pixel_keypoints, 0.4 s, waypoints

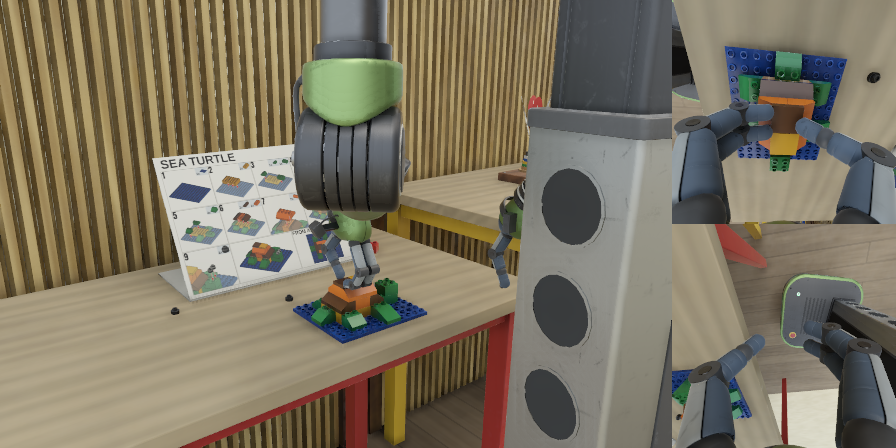R 313 105 950, 1 96 27, 56 21 -80, 42, tips 0 -30 145, 12 30 147, -12 29 146. L 19 107 993, -5 96 27, -57 -25 78, 21, tips 0 20 127, 12 -18 130, -12 -18 129. Base. Camera 438, -1 -96 -27

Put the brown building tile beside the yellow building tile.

R685489502664580503697598499t500500500i500500500m500500500 L513491502502581502517594498t500502500i500498500m500498500 B500500500
